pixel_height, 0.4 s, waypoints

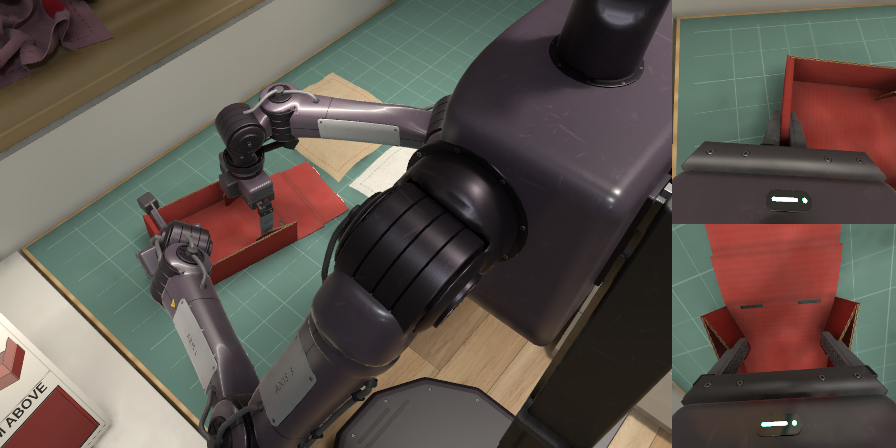R -134 936 752, 0 100 0, 58 0 -82, 106. L -278 954 664, -35 80 49, 81 0 58, 9. Base. Camera 979, 2 79 61, 100 -3 0

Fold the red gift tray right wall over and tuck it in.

R268195057499499499483 L166254023501500501493 B500500500
